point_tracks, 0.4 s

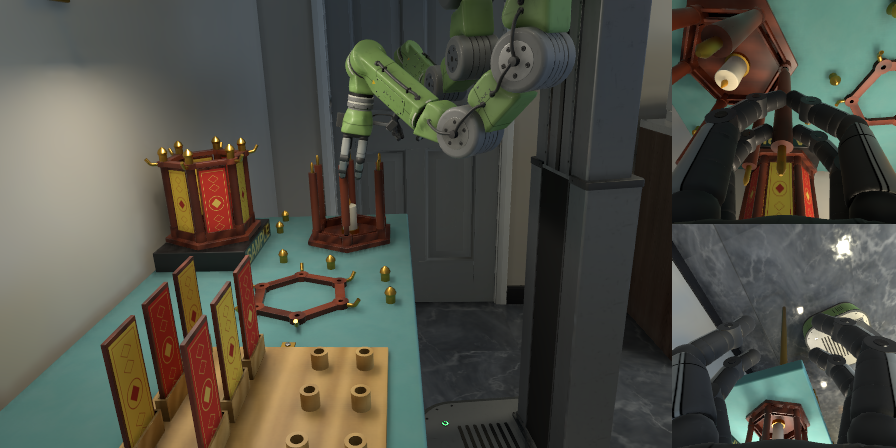R 245 -291 1686, 6 95 31, 91 8 -41, 51, tips 18 -33 147, 18 33 147, -18 32 146, -18 -32 146. L 36 -123 1213, -12 93 34, -11 33 -94, 0, tips 18 8 146, 18 -5 146, -18 -18 146, -18 16 146. Base. Camera 455, -6 -95 -31
0: (408.5, 97.8, 1.648)
1: (398.7, 134.9, 1.700)
2: (419.4, 135.1, 1.671)
3: (0.018, -0.033, 0.147)
4: (0.018, 0.033, 0.147)
5: (-0.018, 0.032, 0.146)
6: (-0.018, -0.032, 0.146)
10: (357.1, 120.6, 1.172)
11: (349.9, 172.1, 1.204)
12: (350.6, 170.1, 1.222)
13: (0.018, 0.008, 0.146)
14: (0.018, -0.005, 0.146)
15: (-0.018, -0.018, 0.146)
16: (-0.018, 0.016, 0.146)
base: (0.000, 0.000, 0.000)

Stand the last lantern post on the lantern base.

0: (408.5, 97.8, 1.648)
1: (398.8, 134.9, 1.700)
2: (419.4, 135.1, 1.672)
3: (0.018, -0.034, 0.147)
6: (-0.018, -0.033, 0.146)
10: (357.6, 127.5, 1.177)
11: (350.4, 178.6, 1.208)
12: (351.0, 176.5, 1.227)
13: (0.018, 0.006, 0.145)
14: (0.018, -0.002, 0.145)
15: (-0.018, -0.013, 0.145)
16: (-0.018, 0.011, 0.145)
